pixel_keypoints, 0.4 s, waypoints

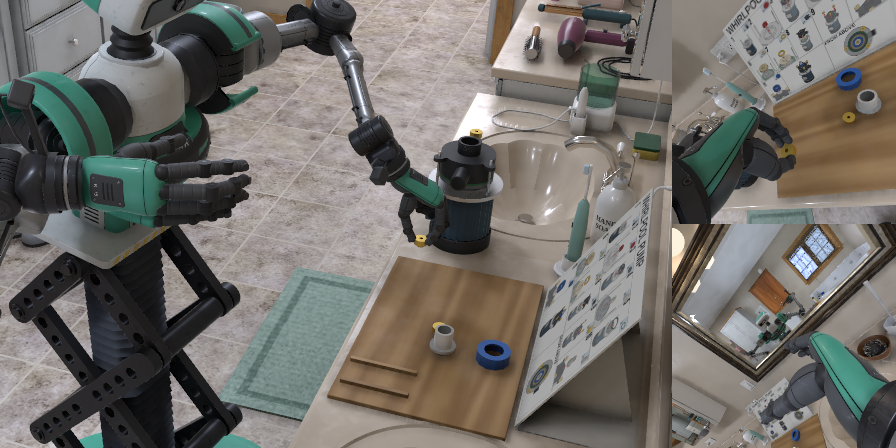R -145 -76 1077, 74 -29 61, 67 34 -65, 96, tips 15 -12 123, 21 106 124, 4 106 125, -13 107 122, -28 104 102. L 159 23 1798, -3 85 52, -100 -6 4, 17, tips 16 -31 124, 23 -62 125, 7 -64 125, -10 -42 56, -22 -42 51. Base. Camera 1077, 4 -86 -51

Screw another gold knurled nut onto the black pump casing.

R277439500 L632326516621411516631413516t501481494i499509497m499511496r500500500l500500500
